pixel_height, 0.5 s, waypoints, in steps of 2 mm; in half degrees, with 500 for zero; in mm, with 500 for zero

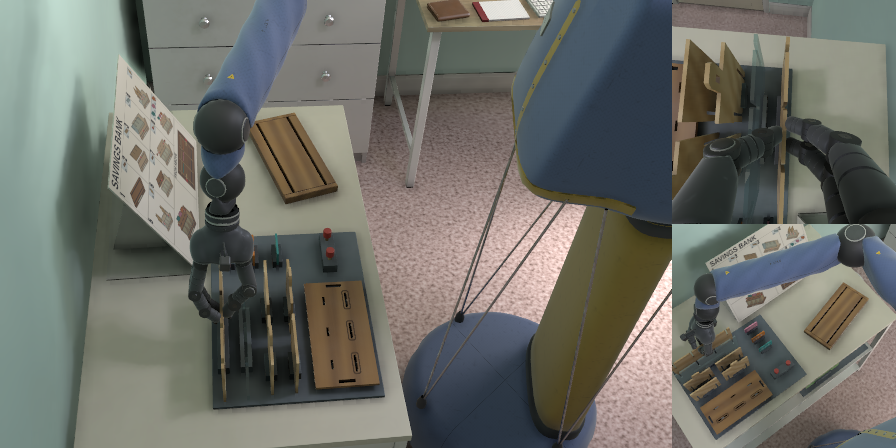R -141 1192 901, -2 95 -32, -99 -5 -10, 0, tips 0 -11 176, 15 10 177, -15 10 178. Camera 2110, 4 73 69, 100 -6 0

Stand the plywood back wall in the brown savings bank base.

R218293474501499500500t500529483i500478488m500477488
